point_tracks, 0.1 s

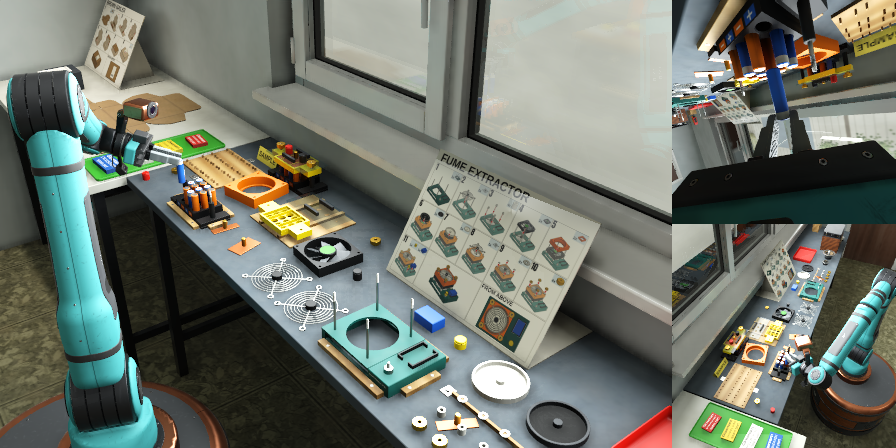R -417 -170 1825, 96 25 15, -1 -49 87, 17. Base. Camera 894, -2 -87 -49
0: (128.2, 145.2, 1.807)
1: (173.1, 160.5, 1.809)
2: (175.8, 154.7, 1.841)
base: (0.000, 0.000, 0.000)

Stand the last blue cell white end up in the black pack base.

0: (128.4, 147.7, 1.811)
1: (173.7, 161.8, 1.820)
2: (175.3, 158.6, 1.837)
